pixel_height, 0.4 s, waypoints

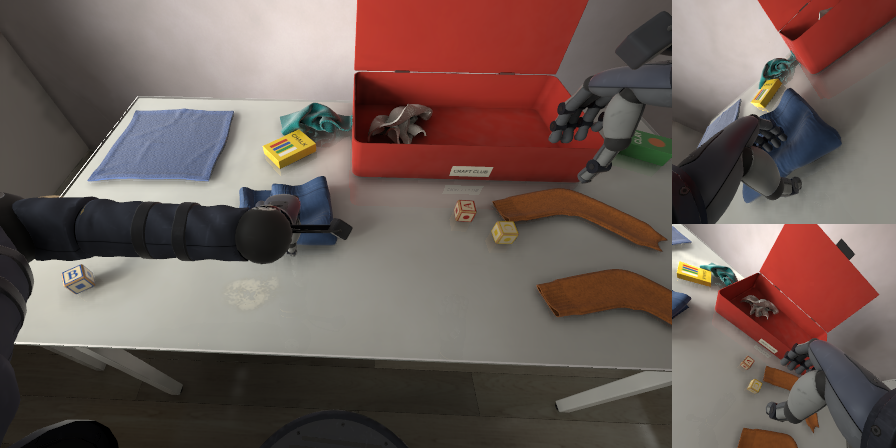R 307 269 328, 0 100 0, 0 0 100, 60, tips 15 9 125, 21 84 125, 4 84 125, -13 84 122, -28 87 109. L -85 511 375, -1 99 14, 5 14 -99, 59, tips 15 -10 124, 21 -86 125, 4 -82 126, -13 -82 122, -27 -84 109. Base. Head 6 52. Camera 531, 0 79 62, 100 0 0

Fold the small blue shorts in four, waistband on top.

R573151262500500500501t500500500i500500500m500500500r500500500l500499500 L292234016500500500455t502463491i499520498m500510497r500505500l500504500 B500500500 E500499
